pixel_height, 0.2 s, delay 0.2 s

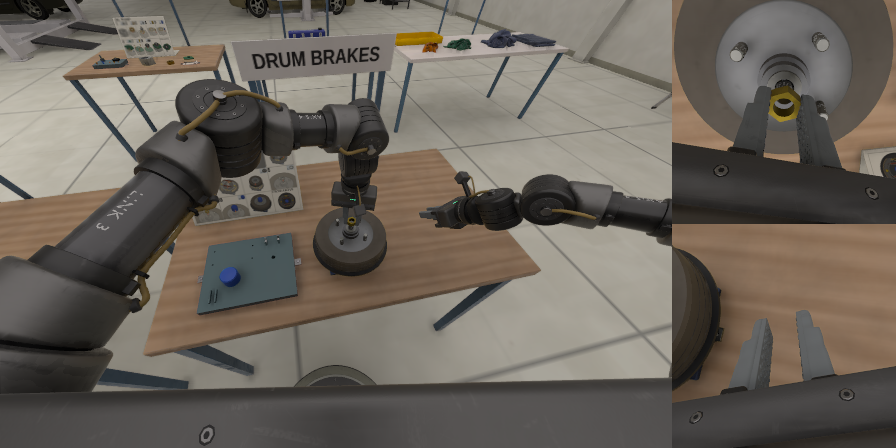R 278 510 456, -37 72 59, 85 0 53, 22. L 46 497 416, 0 100 0, -99 0 16, 23. Base. Head -1 51. Camera 645, 0 78 63, 100 0 0

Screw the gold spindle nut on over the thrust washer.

R426212136 L351223133500500500477 B500500500
